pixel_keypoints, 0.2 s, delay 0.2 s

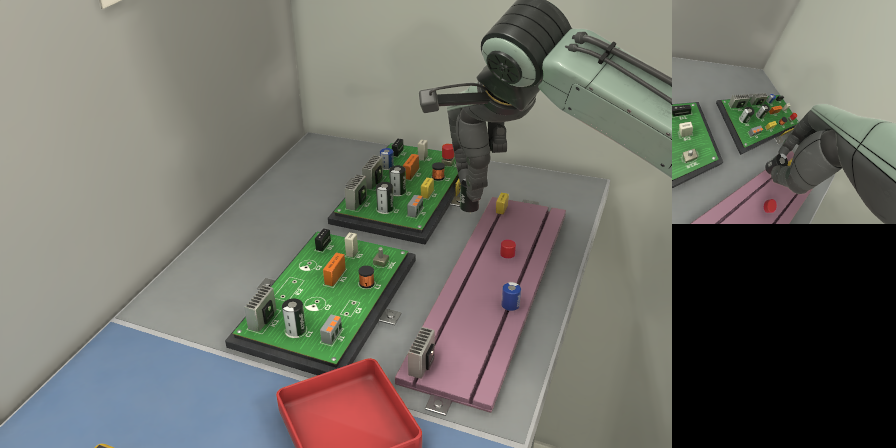R 178 -58 947, 8 83 56, -9 -55 83, 8, tips 19 37 148, 21 75 150, 8 53 78, -14 50 69. Base. Camera 603, -7 -83 -56

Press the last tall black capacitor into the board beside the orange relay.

R597327473602459480591450470t502512497i502488497m500501499r500502498 B500500500
